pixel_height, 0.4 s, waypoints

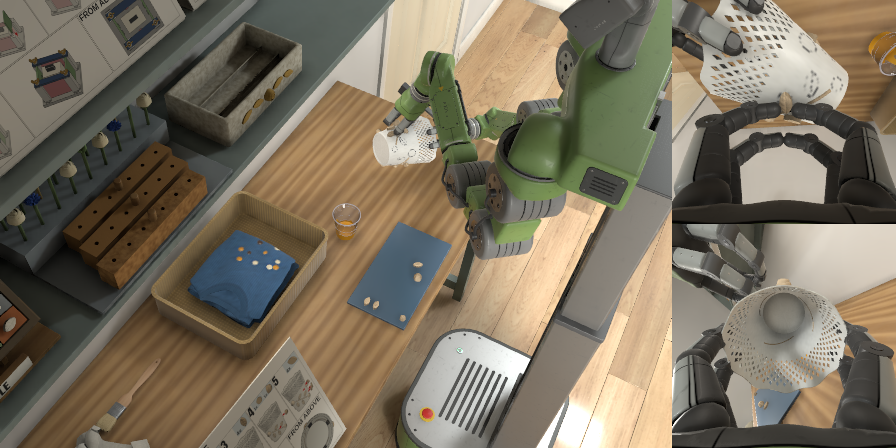R 273 1445 1433, -89 -14 -43, -39 71 58, 112, tips 18 -64 147, 18 64 147, -18 64 147, -18 -62 147. L 206 1375 1421, -27 93 23, -63 2 -78, 9, tips 19 14 131, 18 -11 132, -18 -7 130, -18 8 130. Base. Camera 1606, 2 78 62, 100 -3 0

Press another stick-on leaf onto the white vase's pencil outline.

R419139162500500501485t499527503i501458501m501457501r501537501 L399119237500500500513t500505499i500493499m500490500r500510500 B500500500
